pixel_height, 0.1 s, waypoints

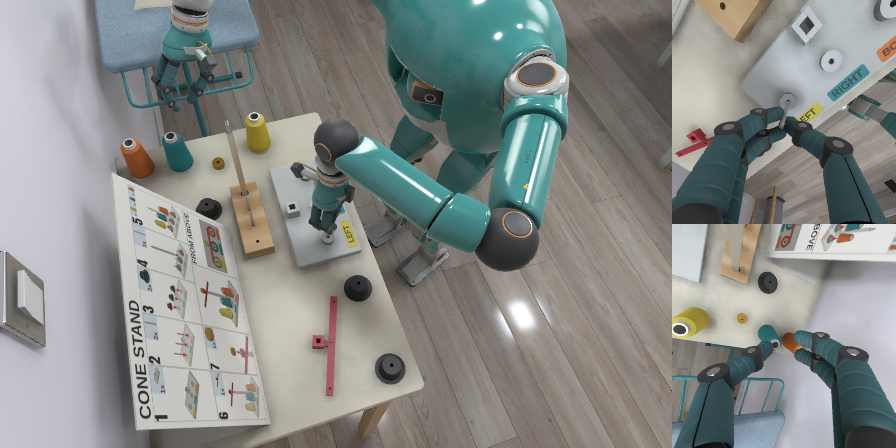R -276 713 674, -27 93 -26, -70 -37 -61, 22, tips 0 -20 145, 12 19 146, -12 19 147. L 3 864 497, -4 100 -6, 51 7 86, 0, tips 0 6 145, 12 -8 147, -12 -4 145. Base. Camera 964, 2 87 49, 100 -2 0

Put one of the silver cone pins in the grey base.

R182098251499500499501t500499501i500500500m500500500 L330220098497500502501t500496497i500508496m500501500 B500500500
